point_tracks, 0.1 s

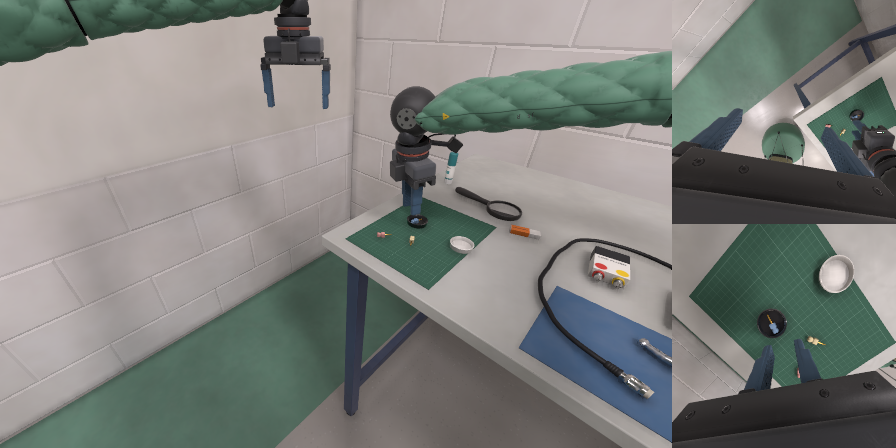R 172 -43 688, 12 80 58, 26 54 -80, 29. L -83 -266 655, 0 83 55, 99 7 -11, 110. Camera 411, 0 -83 -55
0: (411.8, 154.8, 0.618)
1: (405.7, 198.8, 0.707)
2: (415.5, 209.4, 0.668)
10: (292.7, 35.7, 0.589)
11: (326.5, 101.5, 0.649)
12: (268.0, 99.8, 0.662)

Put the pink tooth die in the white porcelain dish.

0: (401.5, 162.8, 0.607)
1: (393.8, 207.9, 0.693)
2: (399.6, 219.4, 0.653)
10: (292.7, 36.0, 0.590)
11: (326.4, 101.7, 0.649)
12: (268.0, 100.0, 0.663)
